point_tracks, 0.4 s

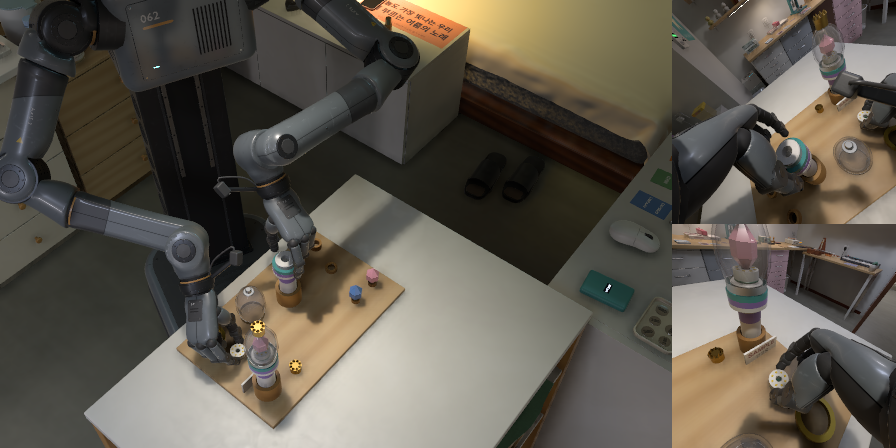R -195 241 1442, 46 61 65, -23 78 -58, 15, tips 17 23 124, 25 66 125, 6 44 75, -13 40 67. L -93 65 1454, -5 69 73, -69 -55 47, 42, tips 17 -7 124, 27 -87 125, 6 -44 71, -13 -41 64. Camera 1279, -1 -65 -76
0: (196.8, 315.5, 1.364)
1: (235.8, 340.9, 1.452)
2: (230.0, 357.2, 1.431)
3: (0.017, 0.023, 0.124)
4: (0.025, 0.066, 0.125)
5: (0.006, 0.044, 0.075)
6: (-0.013, 0.040, 0.067)
10: (287.3, 213.2, 1.367)
11: (276.5, 247.4, 1.469)
12: (297.5, 265.8, 1.440)
13: (0.017, -0.007, 0.124)
14: (0.027, -0.087, 0.125)
15: (0.006, -0.044, 0.071)
16: (-0.013, -0.041, 0.064)

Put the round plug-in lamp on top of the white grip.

0: (196.7, 315.5, 1.364)
1: (234.5, 344.4, 1.447)
2: (231.2, 353.6, 1.436)
3: (0.019, 0.049, 0.116)
4: (0.023, 0.044, 0.116)
5: (0.006, 0.044, 0.071)
6: (-0.013, 0.040, 0.064)
10: (287.2, 211.8, 1.364)
11: (276.0, 246.0, 1.466)
12: (297.8, 264.9, 1.436)
13: (0.017, -0.006, 0.124)
15: (0.006, -0.044, 0.074)
16: (-0.013, -0.040, 0.066)
